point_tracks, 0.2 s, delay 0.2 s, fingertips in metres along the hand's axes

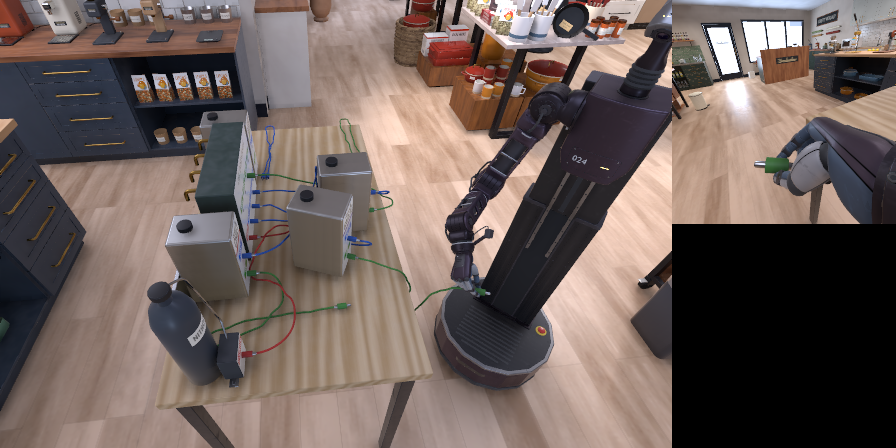R 407 193 1045, 55 81 19, -63 55 -55, 3, tips 7 28 103, 14 49 105, 6 38 53, -9 36 47, -18 35 43. Base. Camera 1830, 0 -70 -71
0: (456.8, 257.1, 1.022)
1: (478.9, 287.8, 1.052)
2: (475.6, 293.1, 1.039)
3 thumb: (0.007, 0.028, 0.103)
4 index: (0.014, 0.049, 0.105)
5 middle: (0.006, 0.038, 0.053)
6 ring: (-0.009, 0.036, 0.047)
7 little: (-0.018, 0.035, 0.043)
base: (0.000, 0.000, 0.000)

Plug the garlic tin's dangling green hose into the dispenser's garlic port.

0: (460.1, 248.0, 0.995)
1: (482.5, 280.1, 1.023)
2: (479.6, 284.8, 1.012)
3 thumb: (0.017, 0.057, 0.090)
4 index: (0.019, 0.022, 0.091)
5 middle: (0.006, 0.038, 0.054)
